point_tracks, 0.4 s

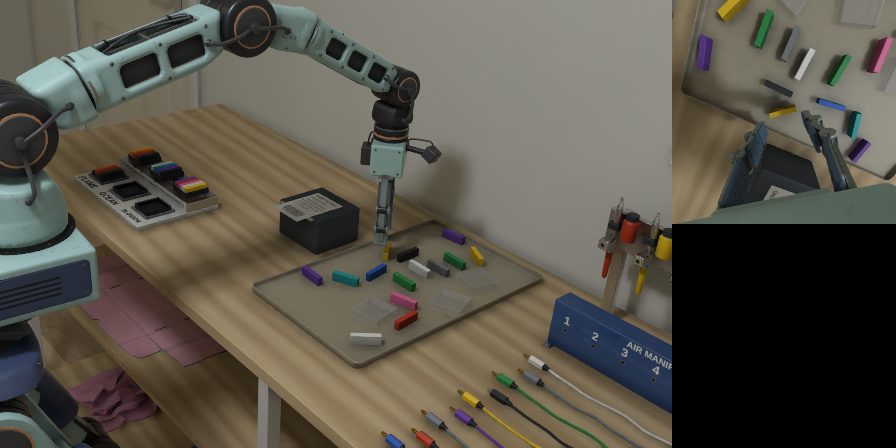R 90 5 1574, -5 89 45, -16 44 -89, 60. Base. Camera 1533, 6 -89 -45
0: (387.0, 167.9, 1.520)
1: (384.4, 216.7, 1.609)
2: (379.9, 235.2, 1.538)
base: (0.000, 0.000, 0.000)

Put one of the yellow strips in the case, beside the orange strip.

0: (387.1, 170.8, 1.523)
1: (384.7, 219.3, 1.612)
2: (380.0, 237.9, 1.541)
